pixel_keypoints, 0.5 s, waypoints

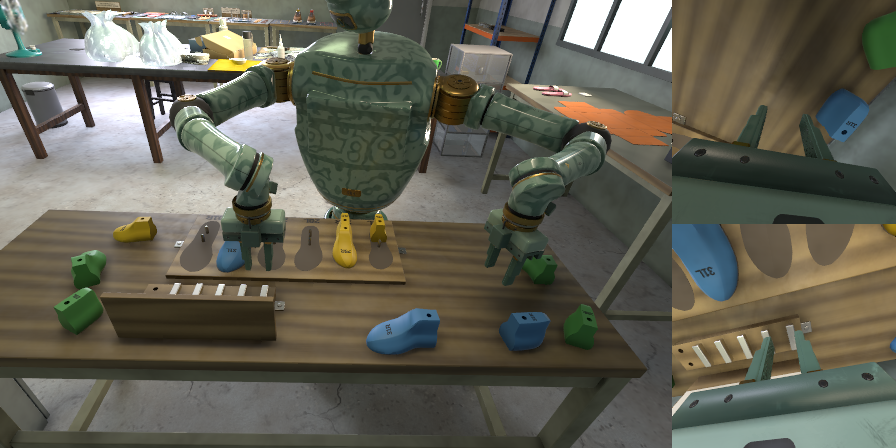R -157 80 734, -4 81 58, 100 3 3, 30. L 341 97 753, -5 82 57, 31 56 -77, 46. Base. Camera 590, 5 -82 -57

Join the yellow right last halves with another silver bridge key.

R423521502415590500440592500 L770544405761626429722606398 B500500500
